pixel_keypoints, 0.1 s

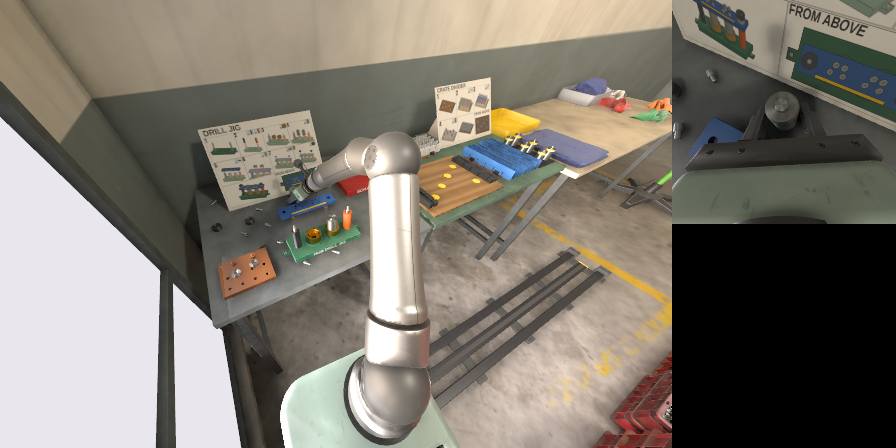R -170 -110 911, -59 22 77, 53 -61 59, 45. Base. Head -22 46. Camera 599, 0 -69 -72

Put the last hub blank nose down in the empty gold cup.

R472443500454463508460454492 B500500500 E500500
